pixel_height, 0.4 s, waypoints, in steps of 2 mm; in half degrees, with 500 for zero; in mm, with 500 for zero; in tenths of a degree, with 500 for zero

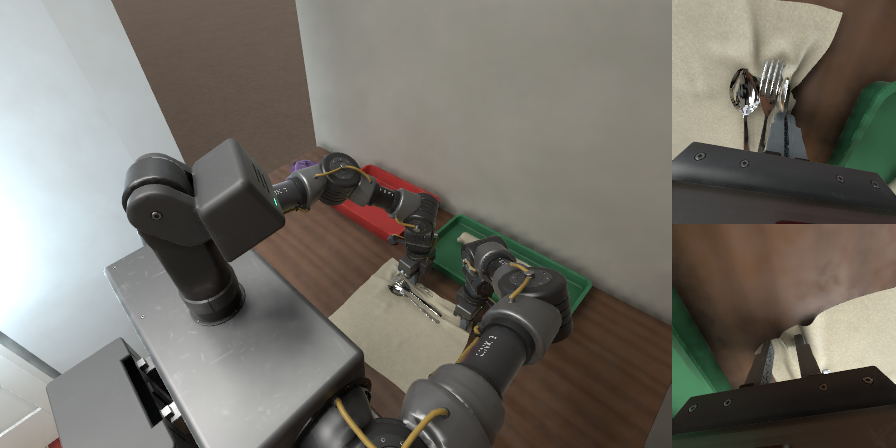R 290 922 540, 0 100 0, -73 0 -68, 30. L 163 899 679, 0 100 0, 78 0 63, 3. Base. Camera 1755, -6 68 73, 100 9 0

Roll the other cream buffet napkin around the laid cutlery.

R467321415499500500500 L416283423500500500501 B500500500
